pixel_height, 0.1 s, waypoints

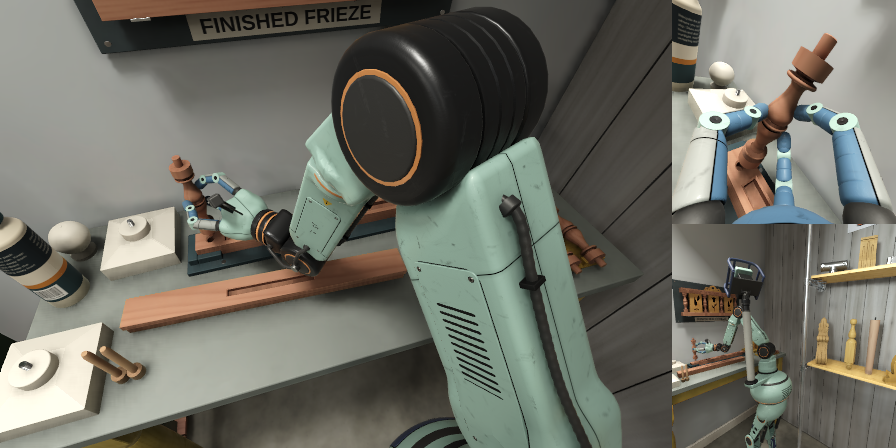R -258 425 440, -86 4 50, 51 1 86, 33, tips 0 -27 146, 19 10 146, -22 13 146. Base. Head -17 49. Camera 559, 0 75 66, 100 0 0

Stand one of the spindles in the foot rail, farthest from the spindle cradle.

R200198129502499502486t500511496i490490494m510492496 B500500500 E499496
